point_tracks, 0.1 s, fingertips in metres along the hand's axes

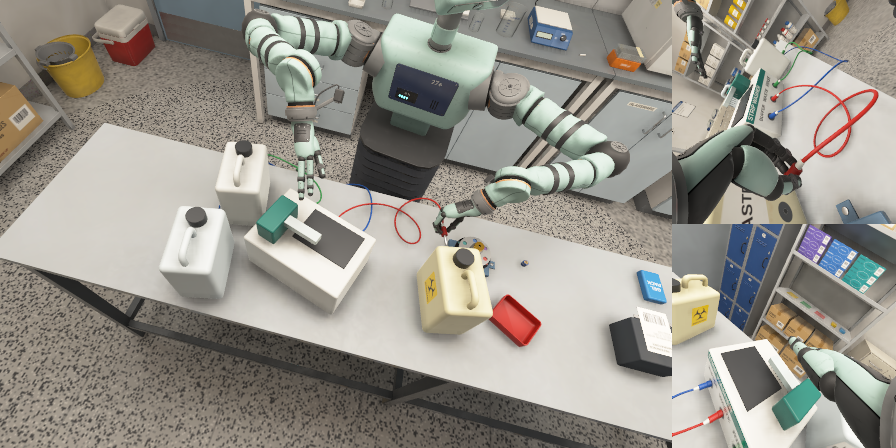R -51 -122 769, 14 54 83, -13 84 -53, 24, tips 47 87 62, 22 120 83, 4 129 86. L 292 13 909, -10 66 75, 99 3 11, 10, tips 13 -28 104, 20 -49 106, 5 -50 105. Base. Camera 853, 11 -52 -85
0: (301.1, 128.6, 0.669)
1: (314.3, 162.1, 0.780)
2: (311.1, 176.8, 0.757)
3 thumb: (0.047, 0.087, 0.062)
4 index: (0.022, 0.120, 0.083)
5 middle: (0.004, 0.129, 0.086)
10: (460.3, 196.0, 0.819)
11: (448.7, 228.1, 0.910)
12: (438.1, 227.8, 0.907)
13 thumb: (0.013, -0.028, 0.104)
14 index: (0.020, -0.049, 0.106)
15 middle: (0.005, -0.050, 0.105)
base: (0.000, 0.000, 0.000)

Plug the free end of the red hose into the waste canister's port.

0: (301.3, 128.6, 0.669)
1: (314.5, 162.0, 0.781)
2: (311.3, 176.9, 0.757)
3 thumb: (0.046, 0.087, 0.062)
4 index: (0.022, 0.121, 0.081)
5 middle: (0.004, 0.128, 0.085)
10: (453.9, 193.9, 0.820)
11: (440.6, 226.2, 0.910)
12: (433.4, 225.7, 0.908)
13 thumb: (0.015, -0.041, 0.100)
14 index: (0.019, -0.039, 0.103)
15 middle: (0.005, -0.046, 0.103)
base: (0.003, 0.003, 0.027)
